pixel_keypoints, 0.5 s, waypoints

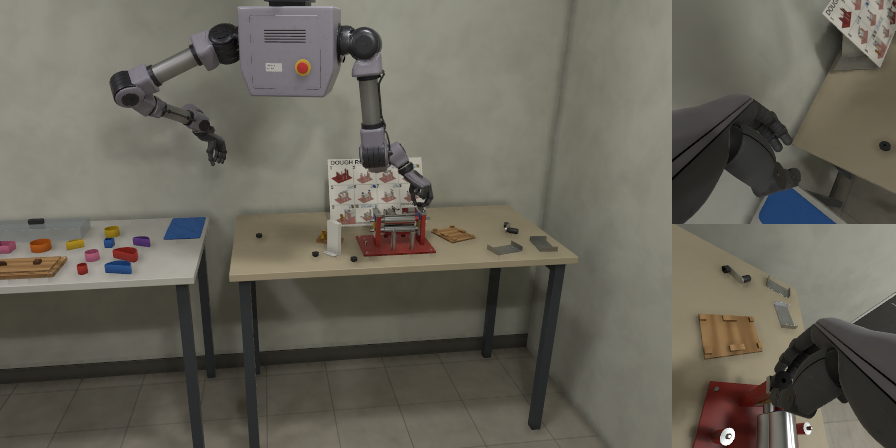R 331 -83 2174, -1 94 35, 95 12 -29, 18, tips 14 29 124, 22 62 125, 5 63 125, -12 43 56, -28 40 50. L -473 -249 2195, 0 94 35, -46 31 -83, 31, tips 15 -24 124, 23 -70 125, 5 -70 125, -13 -70 121, -33 -71 109. Base. Camera 822, 0 -94 -34

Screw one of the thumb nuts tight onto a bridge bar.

R584423500582465502584468497t503515496i500494498m500493497r500500500l500500500 L379361500376408498386403502t500500500i500500500m500500500r500500500l500500500 B500500500
